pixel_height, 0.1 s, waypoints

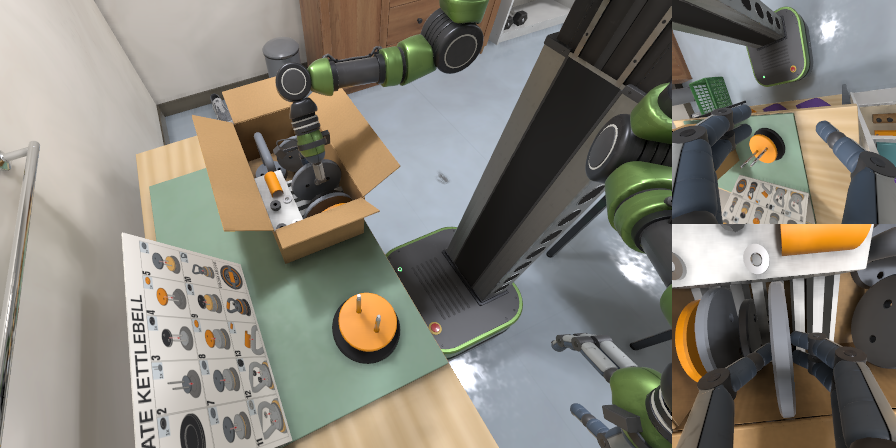R -86 626 566, -2 100 4, -40 -4 92, 13, tips 0 -16 144, 12 15 146, -12 15 147. L 307 512 71, -2 90 43, 6 43 -90, 70, tips 0 44 145, 12 -43 147, -12 -43 147. Base. Camera 776, -4 83 55, 100 5 0

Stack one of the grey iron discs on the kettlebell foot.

R314176145499500500502t500500500i500502500m500503500 L575378264500499500499t500500500i500500500m500500500 B500500500
